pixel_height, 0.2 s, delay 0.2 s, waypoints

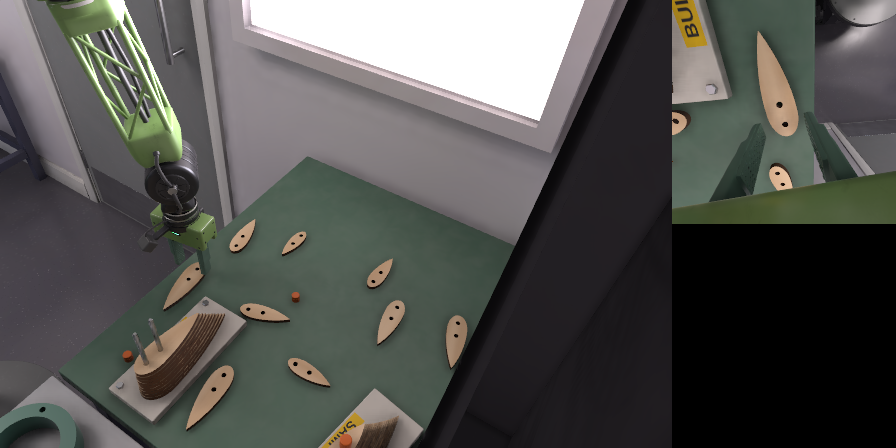R -254 799 684, 0 100 0, -92 0 40, 51. Camera 827, 3 70 71, 100 -4 0

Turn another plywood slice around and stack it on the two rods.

R193269014499500501500
